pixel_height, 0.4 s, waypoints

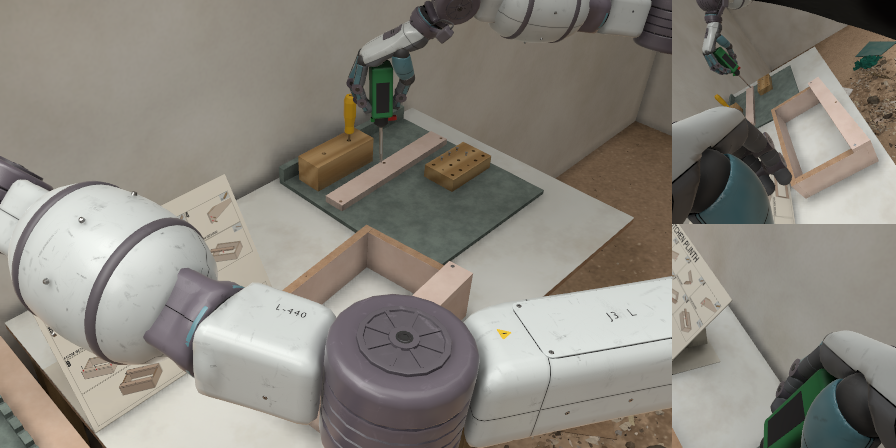R 90 729 1260, -2 100 -5, -98 0 22, 33, tips 6 32 151, 34 81 154, 11 89 156. L -253 671 657, -1 100 0, -59 0 -81, 51, tips 21 -22 153, 30 -93 155, 6 -93 155. Base. Camera 1078, 0 63 77, 100 0 0

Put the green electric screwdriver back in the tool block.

R351091325502550498485t509538487i498485495m497476491 L136302407500500500501t500500500i500500500m499500500 B500500500
